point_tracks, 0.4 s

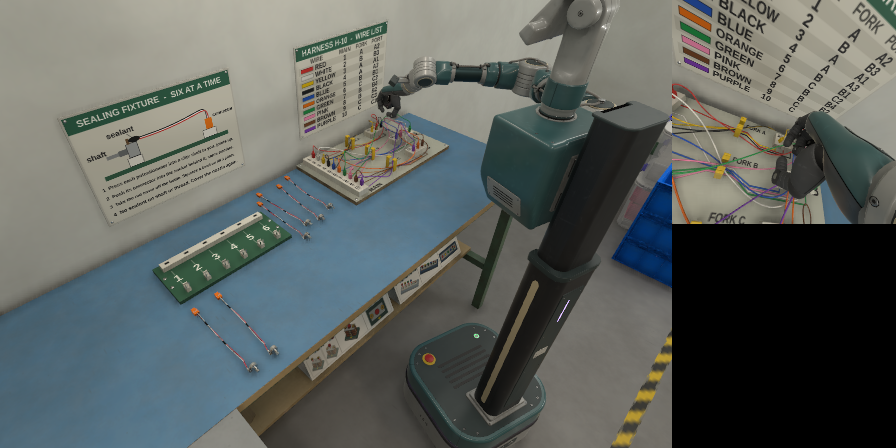R 172 -380 1449, -16 74 65, -54 -62 57, 8, tips 18 31 107, 18 63 108, 6 43 74, -10 40 66, -21 39 59. Base. Camera 1608, -1 -76 -65
0: (392.9, 80.9, 1.371)
1: (386.7, 115.9, 1.441)
2: (382.0, 112.2, 1.457)
3: (0.018, 0.031, 0.107)
4: (0.018, 0.063, 0.108)
5: (0.006, 0.043, 0.074)
6: (-0.010, 0.040, 0.066)
7: (-0.021, 0.039, 0.059)
base: (0.000, 0.000, 0.000)

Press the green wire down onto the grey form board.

0: (371.3, 99.7, 1.372)
1: (375.5, 132.0, 1.450)
2: (369.7, 129.3, 1.465)
3: (0.018, 0.030, 0.107)
4: (0.018, 0.063, 0.107)
5: (0.006, 0.043, 0.075)
